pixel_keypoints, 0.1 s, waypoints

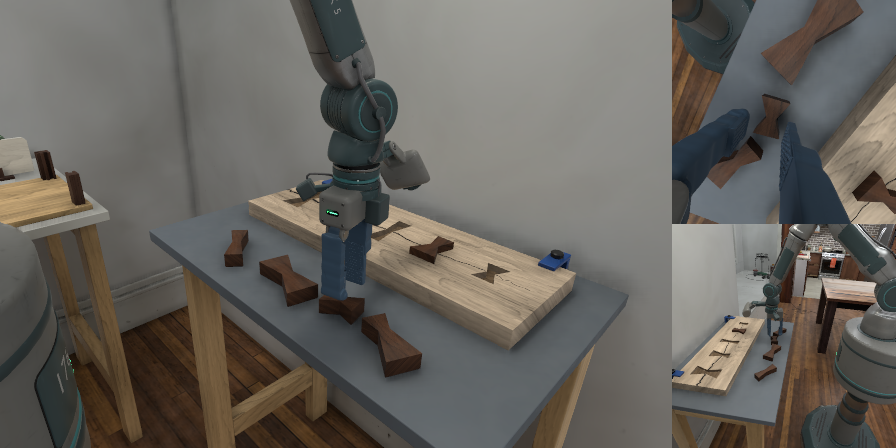R 25 78 671, -1 91 42, 52 -36 77, 44. Base. Camera 405, 2 -91 -41

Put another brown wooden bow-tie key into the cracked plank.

R513492515 B500500500
